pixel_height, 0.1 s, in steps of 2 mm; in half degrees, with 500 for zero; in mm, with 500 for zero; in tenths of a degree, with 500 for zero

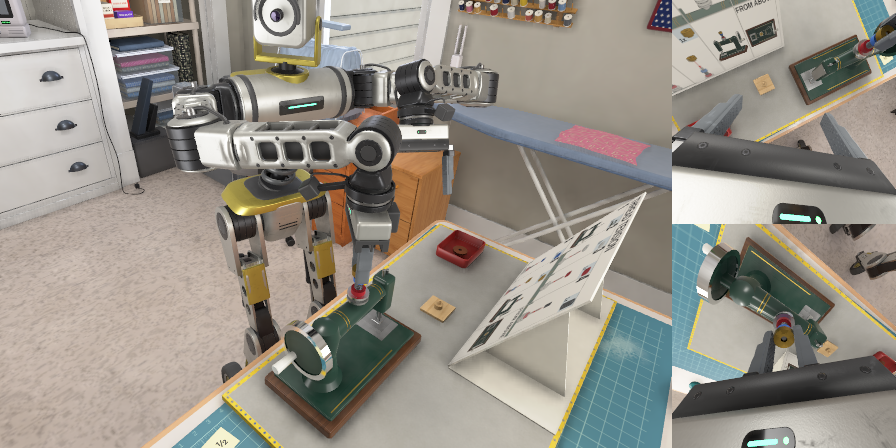R 62 422 522, 0 100 0, -10 0 99, 26. L 180 386 724, 9 88 -47, -98 0 -20, 110. Base. Camera 1519, 3 55 84, 100 -6 0

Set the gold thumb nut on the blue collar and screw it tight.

R360267548500505500491 L417189566 B500500500
